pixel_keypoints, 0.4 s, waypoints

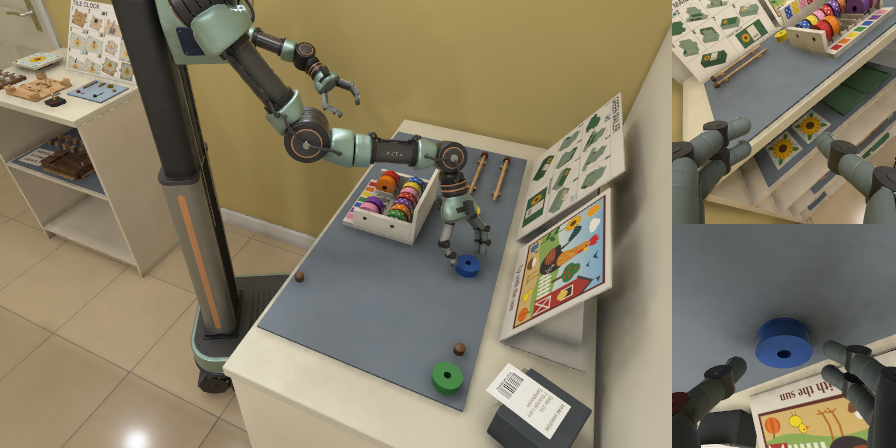R 309 70 1037, 25 94 24, 86 -32 38, 65, tips 0 -41 145, 12 41 146, -12 41 146. L 38 -390 1459, 62 77 -17, -78 62 -7, 56, tips 0 37 146, 12 -36 147, -12 -36 147. Base. Camera 782, 0 -76 -66

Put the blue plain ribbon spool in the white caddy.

R618482516615562518639545513t500508500i500492500m500492500 L488285500502333500518314500t500500500i500500500m500500500 B500500500
